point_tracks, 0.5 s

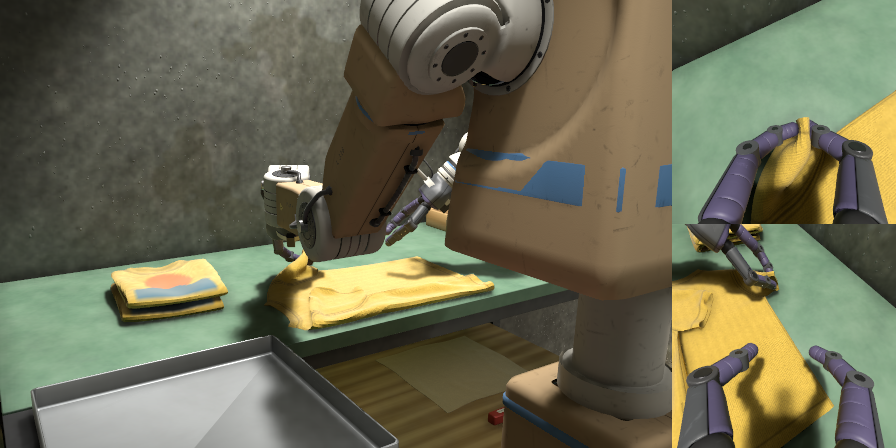R 108 20 1192, -71 67 19, 3 -24 97, 59, tips 0 -39 146, 0 37 147. L -81 68 1177, -2 56 83, 100 3 0, 1, tips 0 28 145, 0 10 141. Base. Camera 1175, 1 -97 -24
0: (435.2, 191.3, 1.169)
1: (391.0, 238.5, 1.153)
2: (388.6, 228.0, 1.230)
3: (0.000, -0.039, 0.146)
4: (0.000, 0.037, 0.147)
10: (290.9, 223.7, 1.078)
11: (298.9, 258.4, 1.177)
12: (288.1, 258.1, 1.177)
13: (0.000, 0.028, 0.145)
14: (0.000, 0.010, 0.141)
base: (0.000, 0.000, 0.000)

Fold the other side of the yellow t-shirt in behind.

0: (435.2, 191.4, 1.170)
1: (391.0, 238.6, 1.154)
2: (388.6, 228.1, 1.231)
4: (0.000, 0.038, 0.147)
10: (294.2, 211.2, 1.055)
11: (299.9, 247.5, 1.155)
12: (289.4, 247.4, 1.154)
13: (0.000, 0.024, 0.144)
